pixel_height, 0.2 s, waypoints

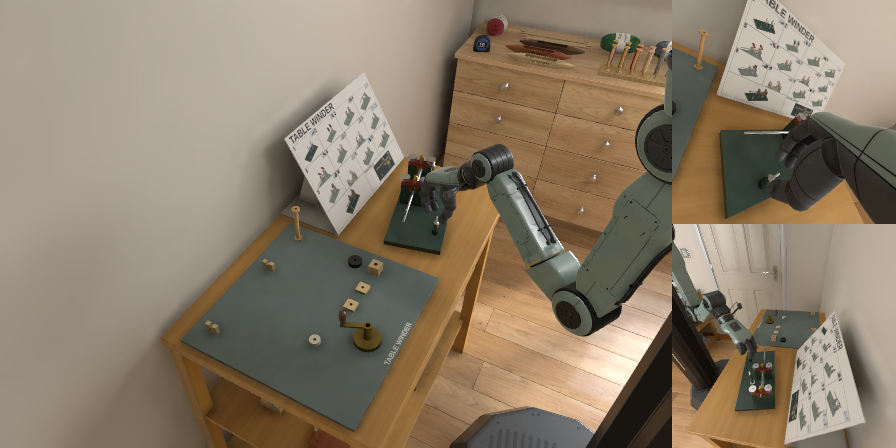R 243 886 1041, -1 100 3, -47 -4 88, 28, tips 19 31 148, 31 79 150, 8 79 150, -13 50 76. Base. Camera 976, -1 66 75, 100 2 0

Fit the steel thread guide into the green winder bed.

R437207102499500500498t500502500i500500500m500500500r500499503 B500500500
